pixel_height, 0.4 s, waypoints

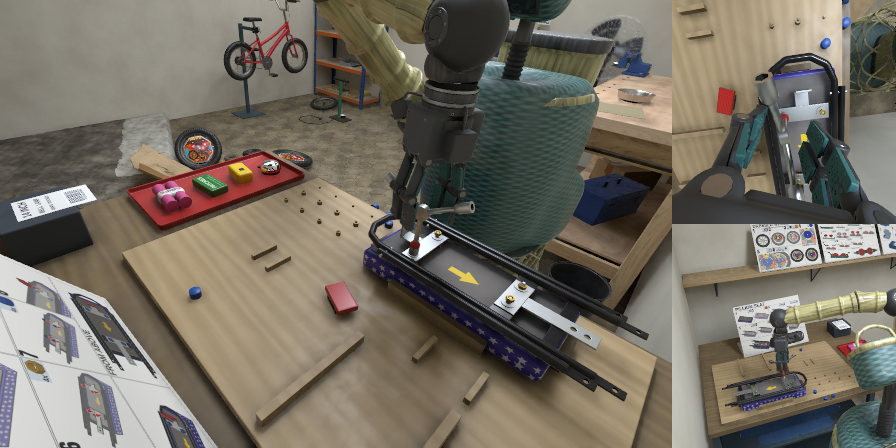R 139 262 433, -1 100 0, 94 1 33, 53. Camera 415, 3 56 83, 100 -5 0

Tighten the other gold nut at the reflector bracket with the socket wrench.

R422208153500508500460
